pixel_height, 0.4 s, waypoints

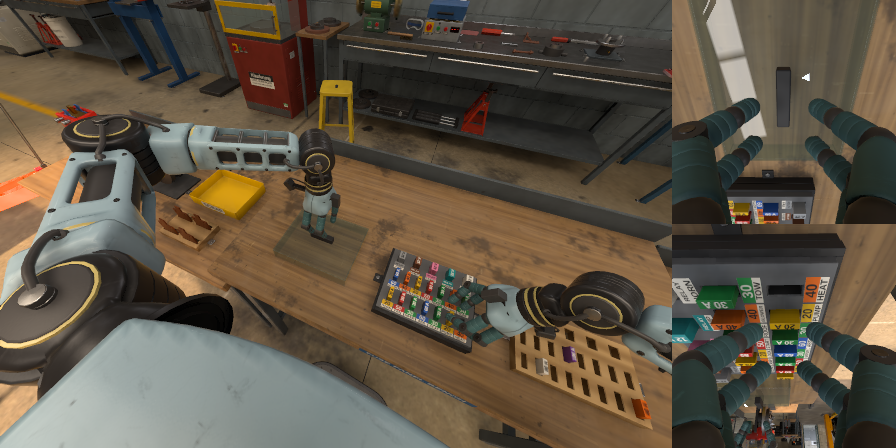R 263 497 142, -41 89 19, -42 0 -91, 33, tips 18 -24 131, 19 25 131, -19 19 129, -19 -19 129. L -37 474 365, 0 100 0, 42 0 91, 38, tips 19 27 131, 19 -27 131, -19 -27 131, -19 27 131. Base. Camera 586, 0 79 61, 100 0 0

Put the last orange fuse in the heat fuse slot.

R555353097500500500499t500499500i500500500m500505502r500495502 L322223113500500500499t500500499i500500500m500500500r500500500 B500500500
